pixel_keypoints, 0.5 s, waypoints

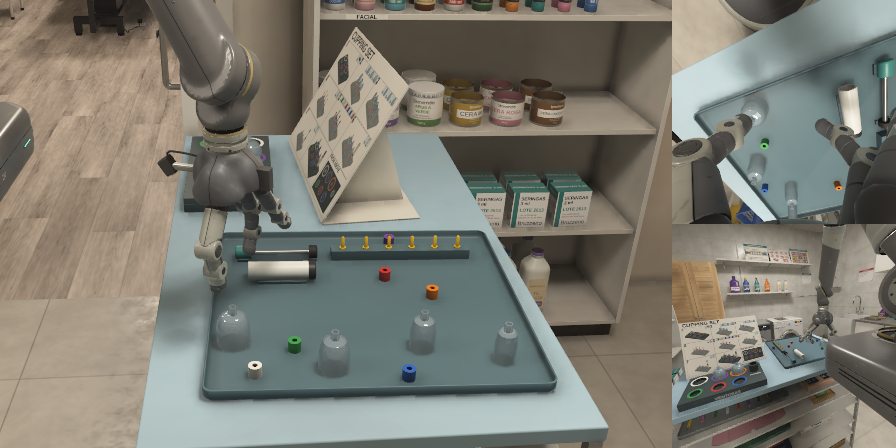R -148 50 1175, 0 88 47, 33 -44 83, 81, tips 0 -53 176, 30 124 157, 0 51 178, -30 119 162. Base. Camera 703, 3 -89 -46

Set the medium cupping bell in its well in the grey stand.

R393479458379623457411565464t500500500i500500500m500500500r500506494 B500500500
